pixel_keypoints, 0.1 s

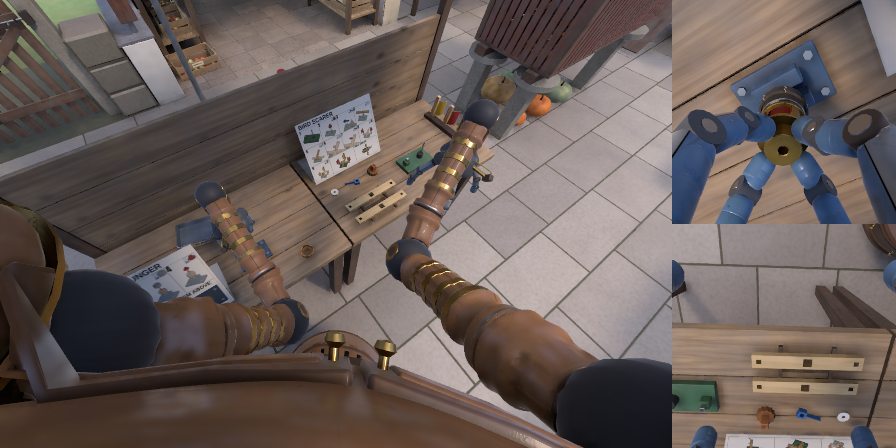R 372 -137 910, 0 49 87, -99 -13 8, 195, tips 0 -110 179, 109 0 179, 0 109 179, -109 0 179. L -359 57 987, 0 49 87, -64 67 -38, 27, tips 0 23 180, 24 0 180, 0 -24 179, -23 0 180. Base. Camera 1057, 0 -49 -87

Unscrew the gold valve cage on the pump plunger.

R617405500t500500500m500500500 L395497501404525503408516498t500482490i475499485m500521487r522501486 B500500500
